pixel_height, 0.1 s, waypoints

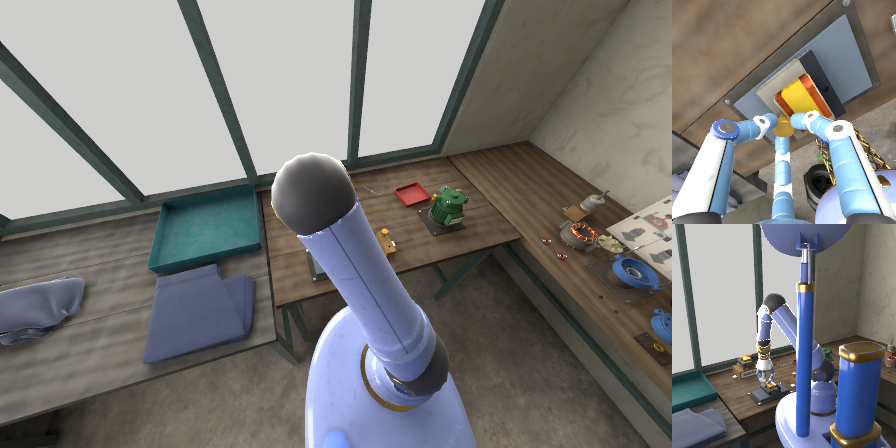R -21 672 416, 1 100 -1, 63 -1 -77, 19, tips 0 -17 146, 15 9 146, -17 8 146. Base. Camera 755, 0 79 61, 100 0 0

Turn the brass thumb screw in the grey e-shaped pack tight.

R329247084501553499504t500497500i502501500m499500500 B500500500
